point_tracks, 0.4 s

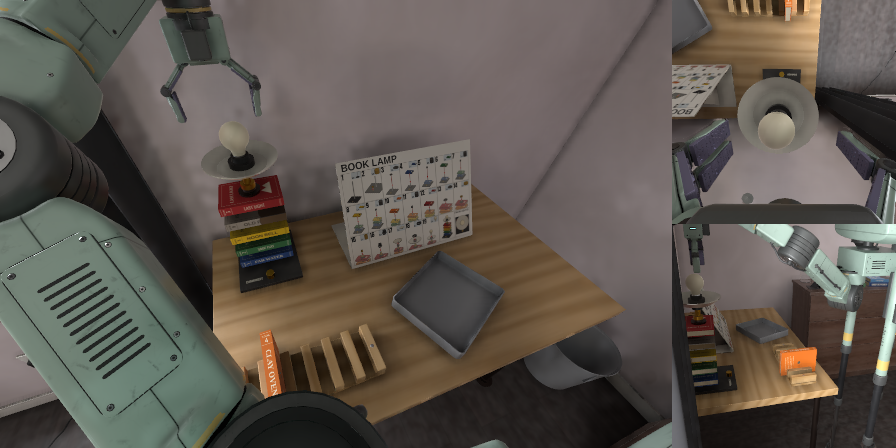R -214 -201 489, 0 73 69, -95 22 -22, 120. Base. Head -20 44. Camera 622, 0 -72 -70
0: (197.0, 37.8, 0.406)
1: (258.5, 111.1, 0.504)
2: (180.0, 120.4, 0.473)
base: (0.000, 0.000, 0.000)
head: (-0.340, 0.769)

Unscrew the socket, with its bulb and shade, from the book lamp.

0: (202.0, 37.5, 0.413)
1: (262.0, 110.7, 0.508)
2: (185.2, 117.5, 0.485)
head: (-0.340, 0.768)
